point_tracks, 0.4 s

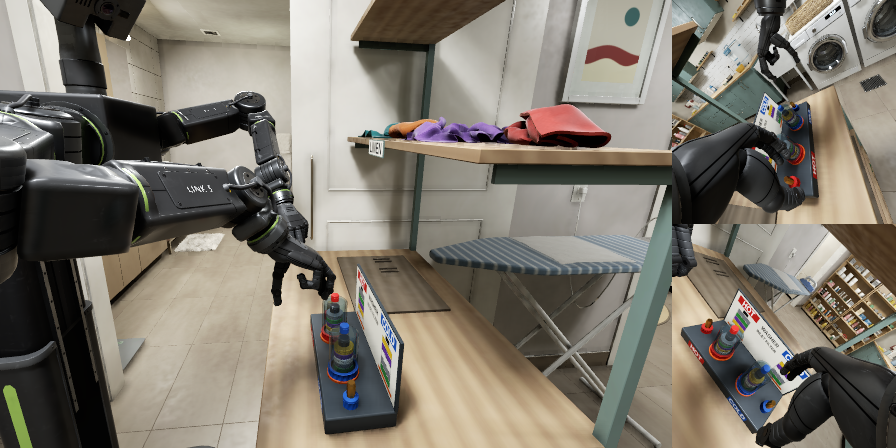R -58 121 546, -2 96 27, 93 -8 35, 66, tips 13 0 104, 20 78 106, 6 79 105, -8 34 55, -18 32 50. L -116 68 792, -3 96 27, -63 -23 74, 36, tips 13 -15 104, 20 -64 105, 5 -63 105, -8 -34 55, -18 -33 49. Base. Camera 493, 2 -96 -27
0: (299.4, 226.2, 0.514)
1: (275.0, 298.6, 0.531)
2: (324.3, 290.4, 0.561)
3: (0.013, 0.000, 0.104)
4: (0.020, 0.078, 0.106)
5: (0.006, 0.079, 0.105)
6: (-0.008, 0.034, 0.055)
7: (-0.018, 0.032, 0.050)
10: (286.8, 202.6, 0.759)
11: (281.7, 247.4, 0.813)
12: (293.7, 254.0, 0.771)
13: (0.013, -0.015, 0.104)
14: (0.020, -0.064, 0.105)
15: (0.005, -0.063, 0.105)
16: (-0.008, -0.034, 0.055)
17: (-0.018, -0.033, 0.049)
base: (0.000, 0.000, 0.000)

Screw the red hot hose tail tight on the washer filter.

0: (296.4, 228.1, 0.511)
1: (271.7, 300.9, 0.528)
2: (321.4, 292.3, 0.559)
3: (0.012, 0.000, 0.104)
4: (0.021, 0.078, 0.106)
6: (-0.008, 0.033, 0.055)
10: (290.8, 208.0, 0.762)
11: (286.2, 252.1, 0.817)
12: (297.1, 259.2, 0.773)
14: (0.019, -0.063, 0.105)
15: (0.005, -0.064, 0.105)
17: (-0.017, -0.033, 0.050)
